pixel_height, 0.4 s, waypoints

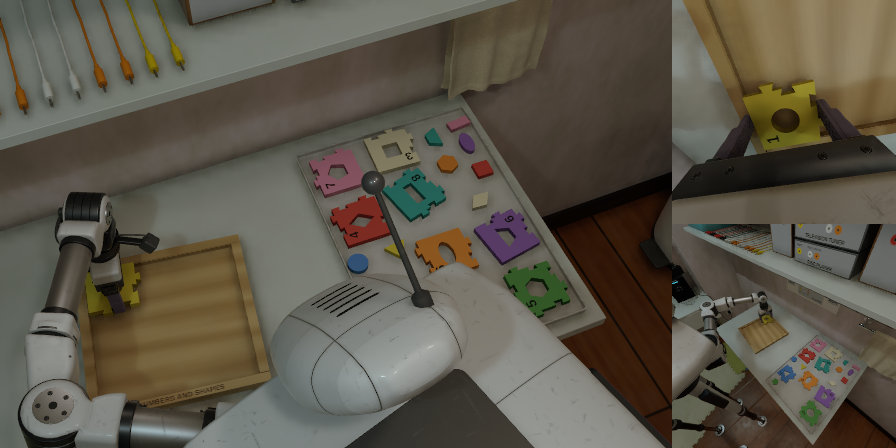R -388 1389 811, 0 100 0, 25 0 -97, 87. Base. Camera 1426, 0 83 56, 100 -1 0

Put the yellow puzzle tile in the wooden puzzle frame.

R115284035501500501508 B500500500
